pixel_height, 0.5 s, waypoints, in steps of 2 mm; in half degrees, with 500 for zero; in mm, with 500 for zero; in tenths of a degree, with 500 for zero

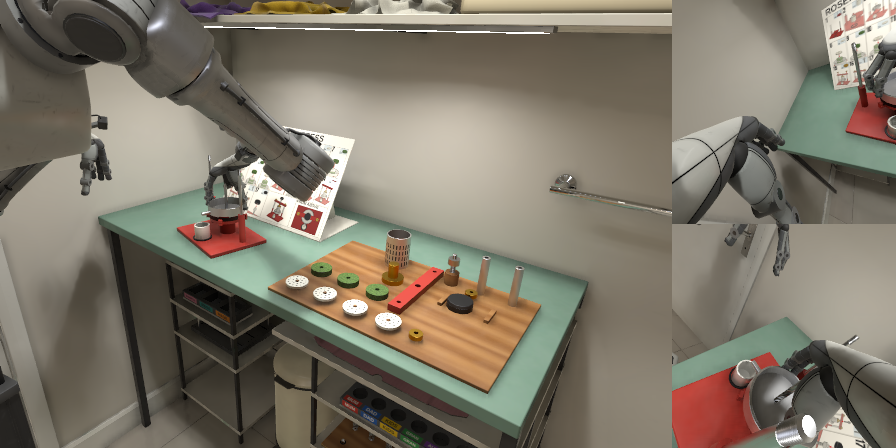R -286 422 1140, 0 100 0, -91 0 41, 91, tips 10 -2 134, 26 105 136, 7 105 135, -11 46 60. L -570 338 1029, 0 100 0, 17 0 -99, 104, tips 9 10 133, 25 -112 135, 6 -113 135, -11 -113 131. Base. Camera 1370, 1 38 92, 100 -3 0

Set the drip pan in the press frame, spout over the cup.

R226203472509498490485t499543497i497477501m500477498r500499501 L096181516 B500500500
